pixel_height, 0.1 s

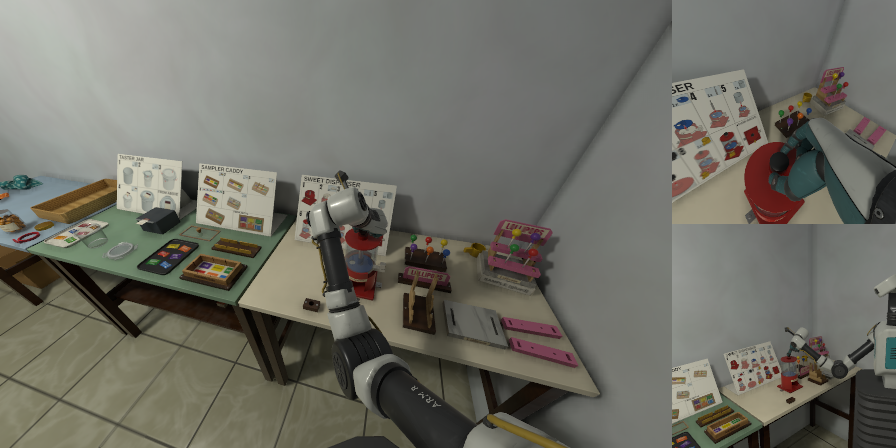R 92 426 560, -16 87 46, 95 1 32, 20, tips 17 23 124, 15 70 126, 6 45 63, -11 43 56, -22 42 51. Base. Camera 681, 0 59 81, 100 -1 0

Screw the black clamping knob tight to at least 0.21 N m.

R364227256496443496504t499498500i500504500m500498507r500498506l501498505 B500500500
